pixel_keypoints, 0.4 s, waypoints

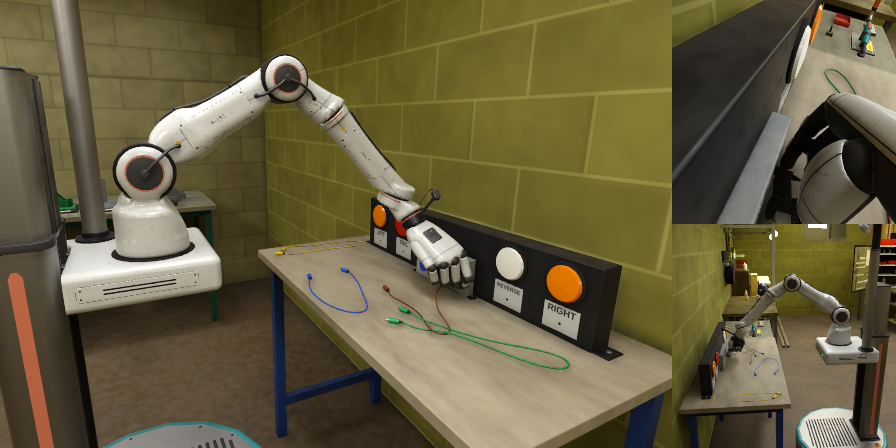R 317 165 1117, 31 85 43, 44 27 -86, 1, tips 25 51 154, 26 83 157, 10 64 89, -14 62 79, -32 60 72. Base. Camera 452, 1 -97 -24

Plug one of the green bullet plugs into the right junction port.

R604530492609582495617588488t499494500i499507500m500499508r500497509l501496505 B500500500
